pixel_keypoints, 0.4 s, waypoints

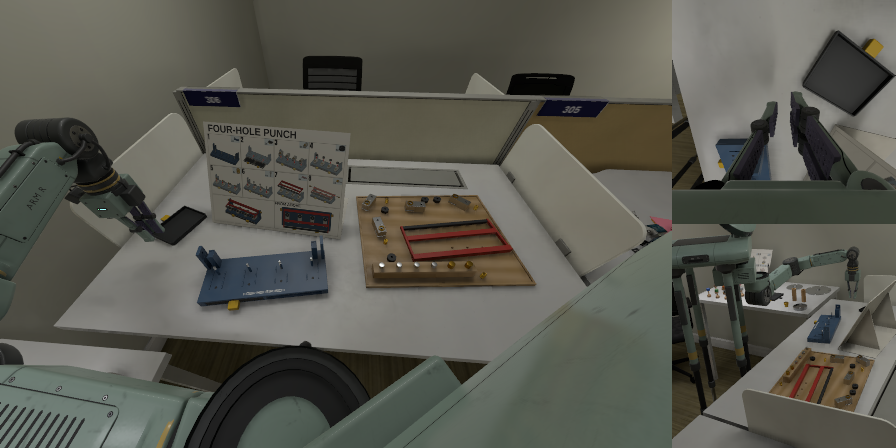R -473 20 568, 0 67 74, -9 -74 67, 16. Base. Head -28 48. Camera 542, 0 -67 -74

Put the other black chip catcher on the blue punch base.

R279447549306508543317493541 B500500500
